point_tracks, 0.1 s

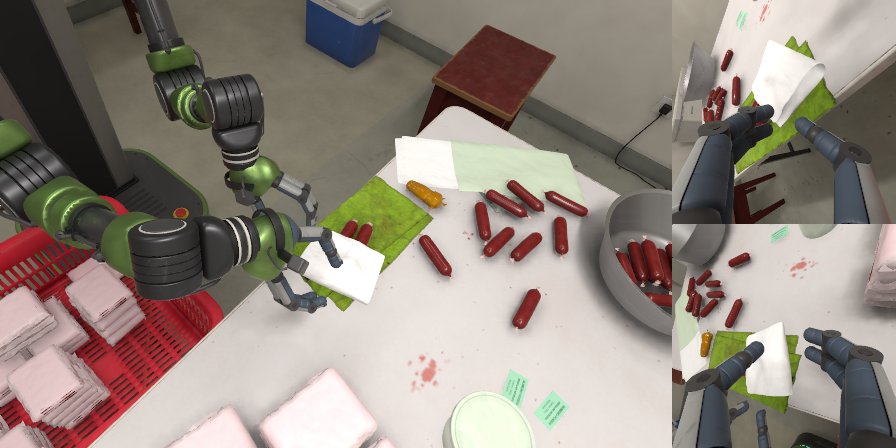R -19 81 638, 61 47 64, -48 86 -18, 44, tips 0 -31 146, 12 30 147, -12 30 147. L -62 -1 766, 66 66 35, -74 51 43, 23, tips 0 21 145, 12 -19 147, -12 -19 146. Camera 1430, 12 -57 -81
0: (264.3, 242.2, 0.561)
1: (332.7, 259.0, 0.643)
2: (311.9, 297.3, 0.632)
3: (0.000, -0.031, 0.146)
4: (0.012, 0.030, 0.147)
5: (-0.012, 0.030, 0.147)
10: (250.5, 174.5, 0.724)
11: (291.5, 228.4, 0.775)
12: (308.6, 216.0, 0.757)
13: (0.000, 0.021, 0.145)
14: (0.012, -0.019, 0.147)
15: (-0.012, -0.019, 0.146)

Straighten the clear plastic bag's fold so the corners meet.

0: (264.3, 242.0, 0.561)
1: (332.7, 258.8, 0.643)
2: (311.8, 297.3, 0.632)
4: (0.012, 0.030, 0.146)
10: (239.5, 151.7, 0.715)
11: (280.1, 209.3, 0.764)
12: (298.1, 195.3, 0.750)
13: (0.000, 0.020, 0.145)
